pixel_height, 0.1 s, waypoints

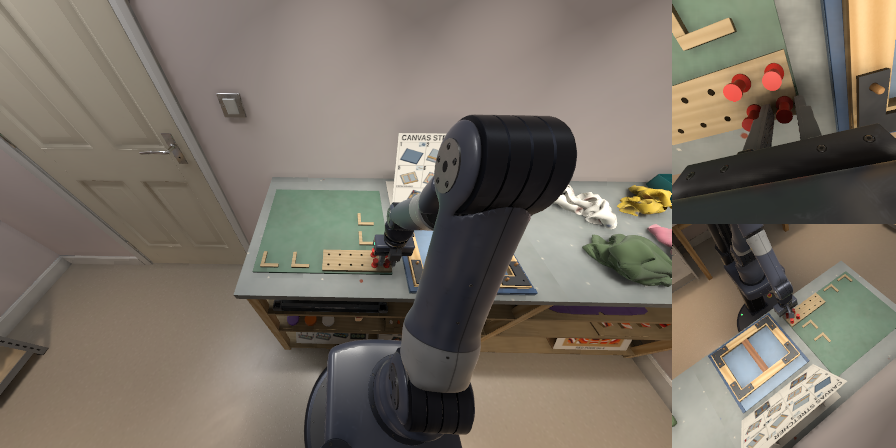R 169 640 386, -1 100 1, 100 1 -2, 29. Base. Camera 682, 0 76 65, 100 0 0

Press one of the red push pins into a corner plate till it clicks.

R386262038500501500500 B500500500
